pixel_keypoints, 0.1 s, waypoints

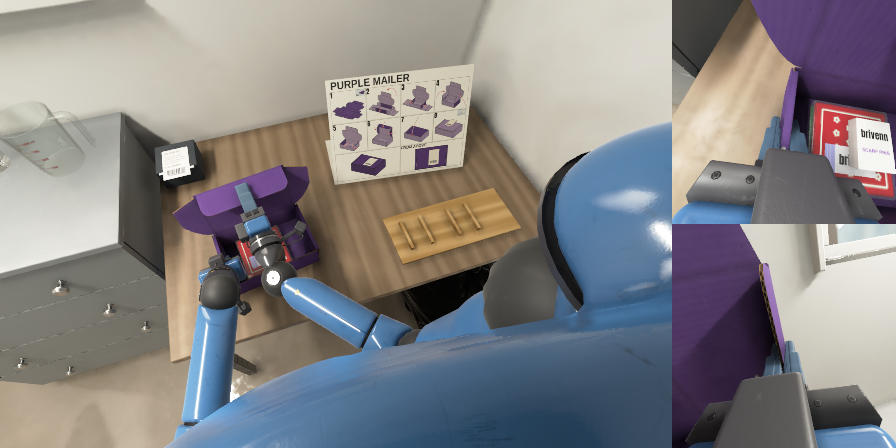R -214 -76 747, -42 -86 28, 8 -34 -94, 6. L -291 103 847, -29 -15 95, 90 -37 21, 13. Base. Camera 1599, 0 -50 -86

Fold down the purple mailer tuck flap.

R426518496408453494406447503 L387577500393553499383560501 B500500500
